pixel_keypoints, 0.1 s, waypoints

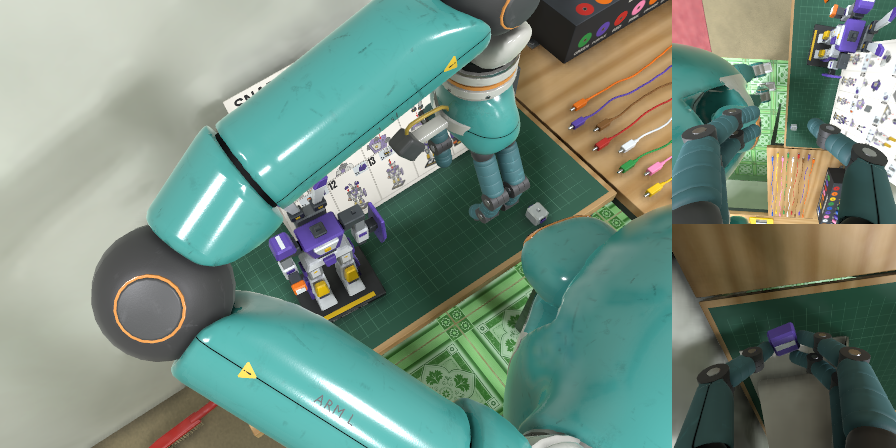R 262 -300 1071, 3 57 82, 46 72 -52, 19, tips 0 -19 144, 12 21 147, -12 13 144. L 131 -46 577, 13 49 86, -52 -71 48, 52, tips 0 35 145, 12 -34 147, -12 -34 146. Base. Camera 898, -12 -47 -88

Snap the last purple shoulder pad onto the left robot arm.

R677162415657248420665260426t500507497i500489497m500501500 L637311502604394503652469500t500500500i500500500m500500500 B500499500
